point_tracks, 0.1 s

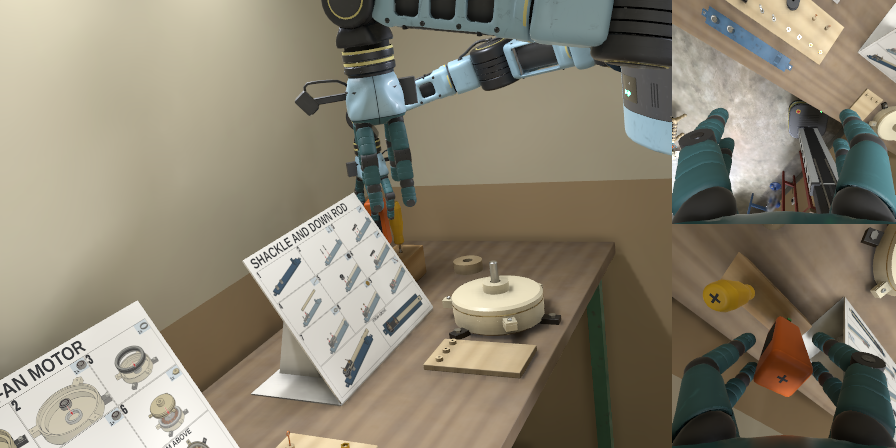R 92 -28 1821, 16 95 27, 28 22 -93, 58, tips 19 -37 131, 19 37 131, -19 37 131, -19 -37 131. L 61 -47 971, 16 95 27, -3 -27 96, 112, tips 19 66 131, 19 -66 131, -19 -66 131, -19 66 131. Base. Camera 677, -16 -95 -27
0: (368.3, 158.4, 1.789)
1: (370.4, 206.9, 1.858)
2: (381.9, 214.0, 1.785)
3: (0.019, -0.037, 0.131)
4: (0.019, 0.037, 0.131)
5: (-0.019, 0.037, 0.131)
6: (-0.019, -0.037, 0.131)
10: (371.4, 84.0, 0.939)
11: (381.6, 172.5, 1.035)
12: (391.7, 196.9, 0.908)
13: (0.019, 0.066, 0.131)
14: (0.019, -0.066, 0.131)
15: (-0.019, -0.066, 0.131)
16: (-0.019, 0.066, 0.131)
base: (0.000, 0.000, 0.000)

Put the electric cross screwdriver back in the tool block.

0: (365.4, 138.9, 1.777)
1: (367.6, 188.5, 1.847)
2: (379.2, 194.9, 1.772)
3: (0.019, -0.038, 0.131)
4: (0.019, 0.038, 0.131)
5: (-0.019, 0.038, 0.131)
6: (-0.019, -0.038, 0.131)
10: (371.8, 83.9, 0.939)
11: (381.8, 172.4, 1.034)
12: (391.9, 196.8, 0.908)
